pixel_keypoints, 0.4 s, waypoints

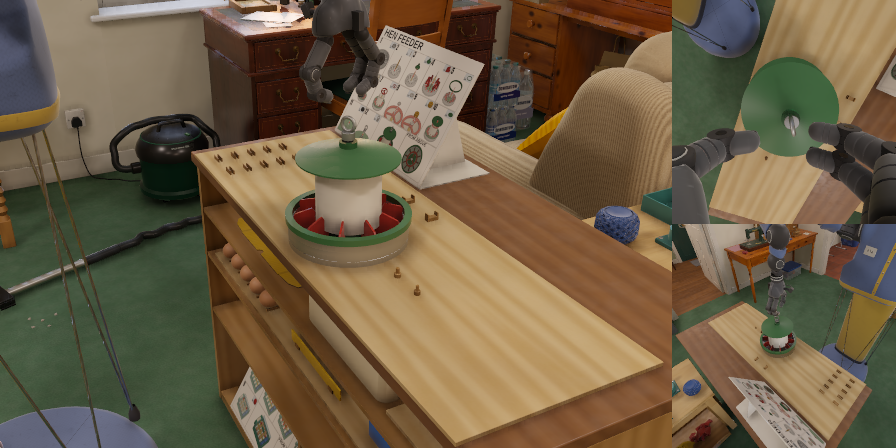R 9 -225 1345, 2 89 45, 70 -33 63, 49, tips 0 -37 160, 15 35 161, -15 35 162. Base. Camera 706, -1 -89 -46

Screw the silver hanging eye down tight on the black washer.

R467183476456297472483282481t500500500i500501500m500501500 B500500500
